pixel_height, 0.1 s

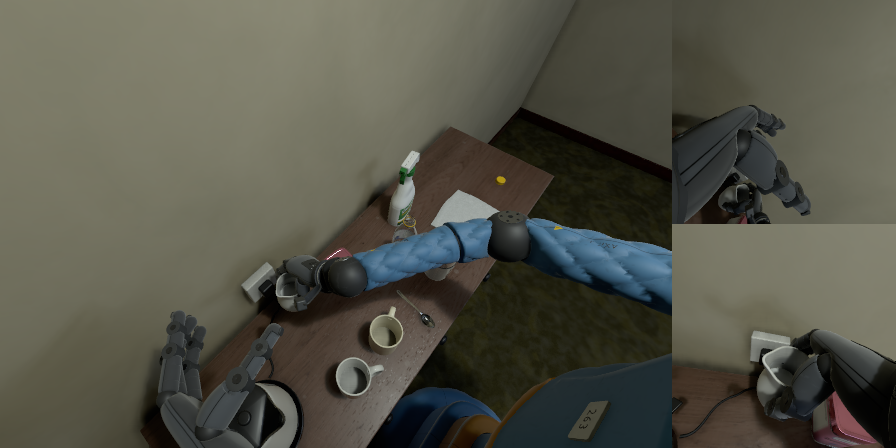R -126 708 282, -32 93 -20, -53 0 85, 61, tips 17 8 124, 27 84 125, 6 87 125, -15 79 121. L -137 364 100, 18 2 98, 96 -23 -17, 96, tips 17 13 122, 29 -106 124, 6 -107 125, -18 -107 121. Camera 888, -3 83 55, 100 3 0

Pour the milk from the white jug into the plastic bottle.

R298286187500495500485t504533494i498479497m500487498r500500500 L224329525500500500500
